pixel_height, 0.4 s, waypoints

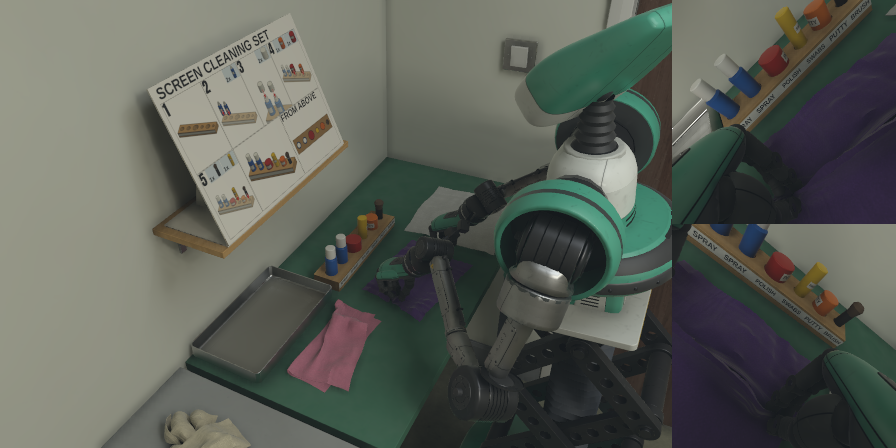R 217 1006 1282, 1 100 0, -83 0 56, 0, tips 16 38 126, 25 52 126, 7 52 127, -9 40 58, -21 40 52. L 90 1013 1143, -1 100 2, 75 2 -66, 3, tips 15 -35 124, 24 -50 125, 5 -56 122, -10 -43 56, -22 -42 51. Base. Camera 1029, -3 57 82, 100 5 0

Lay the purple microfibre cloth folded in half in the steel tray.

R442250031t502528489i496487494m498486492r499501499l500501499 L397291023499500500497t502477491i496511495m500504498r500500500l501501501 B500500500
